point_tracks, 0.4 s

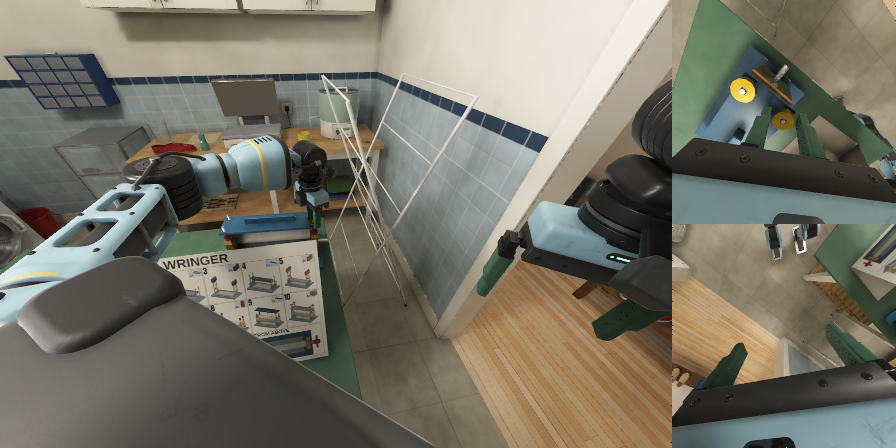R 247 97 269, 0 77 64, -89 -29 35, 110. L -70 -11 704, -1 77 64, 56 53 -63, 35. Base. Head 27 40. Camera 1440, 0 -77 -64
0: (622.5, 228.6, 0.192)
1: (611.7, 328.1, 0.247)
2: (480.0, 282.6, 0.292)
10: (310.2, 186.1, 0.628)
11: (317.1, 224.3, 0.687)
12: (308.3, 215.1, 0.722)
base: (0.000, 0.000, 0.000)
head: (0.471, 0.697)

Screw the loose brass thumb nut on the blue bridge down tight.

0: (622.9, 228.8, 0.192)
1: (611.9, 328.4, 0.247)
2: (480.1, 282.8, 0.292)
10: (310.3, 186.2, 0.628)
11: (316.4, 222.7, 0.693)
12: (309.1, 216.7, 0.716)
